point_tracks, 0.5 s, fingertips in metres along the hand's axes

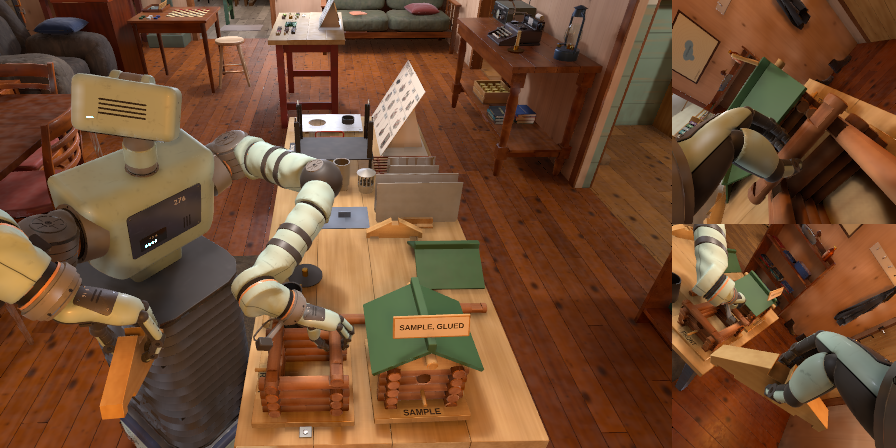R -253 157 570, 0 81 58, 99 -7 9, 20, tips 13 22 104, 18 54 105, 3 54 105. L -3 238 894, 24 74 62, -97 21 13, 20, tips 13 -24 104, 18 -56 105, 4 -56 105. Base. Camera 836, 0 -82 -58
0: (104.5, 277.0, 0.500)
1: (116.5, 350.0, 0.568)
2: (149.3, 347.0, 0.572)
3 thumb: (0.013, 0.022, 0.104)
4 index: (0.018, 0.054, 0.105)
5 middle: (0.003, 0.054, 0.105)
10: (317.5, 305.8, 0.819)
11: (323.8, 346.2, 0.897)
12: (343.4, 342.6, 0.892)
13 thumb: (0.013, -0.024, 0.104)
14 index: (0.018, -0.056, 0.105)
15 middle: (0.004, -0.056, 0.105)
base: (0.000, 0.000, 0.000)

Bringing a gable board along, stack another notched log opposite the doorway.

0: (104.6, 276.7, 0.500)
1: (122.7, 349.3, 0.569)
2: (143.1, 347.5, 0.571)
3 thumb: (0.013, 0.034, 0.101)
4 index: (0.018, 0.047, 0.103)
5 middle: (0.004, 0.050, 0.104)
10: (313.5, 310.9, 0.820)
11: (326.9, 347.8, 0.900)
12: (339.1, 345.3, 0.895)
13 thumb: (0.014, -0.039, 0.100)
14 index: (0.017, -0.048, 0.102)
15 middle: (0.003, -0.050, 0.103)
